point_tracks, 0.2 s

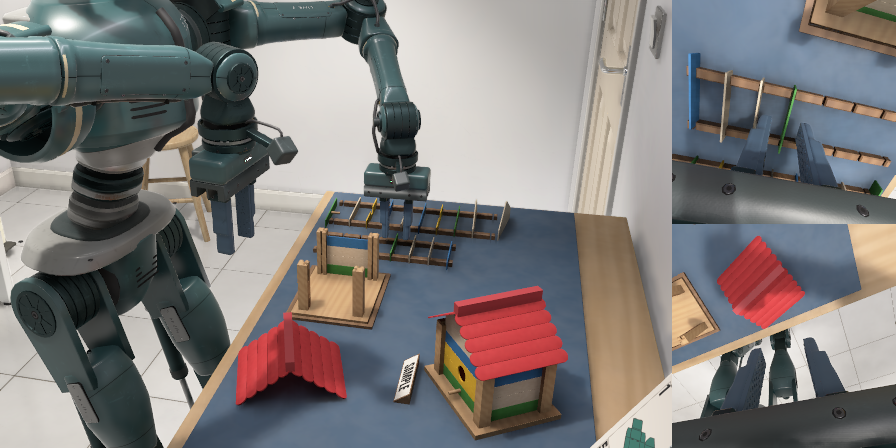R -126 15 959, 1 90 44, -39 41 -82, 40. L 109 14 1380, 2 90 44, -97 -9 22, 27. Base. Camera 1513, -1 -90 -44
0: (228.3, 144.7, 0.907)
1: (246.5, 225.0, 0.984)
2: (222.6, 244.9, 0.935)
10: (396.3, 169.0, 1.327)
11: (382.2, 229.5, 1.385)
12: (407.8, 231.9, 1.374)
base: (0.000, 0.000, 0.000)

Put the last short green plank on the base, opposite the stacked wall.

0: (228.4, 144.7, 0.907)
1: (246.7, 225.0, 0.984)
2: (222.8, 244.9, 0.935)
10: (395.2, 172.0, 1.333)
11: (383.1, 232.3, 1.389)
12: (404.9, 234.3, 1.381)
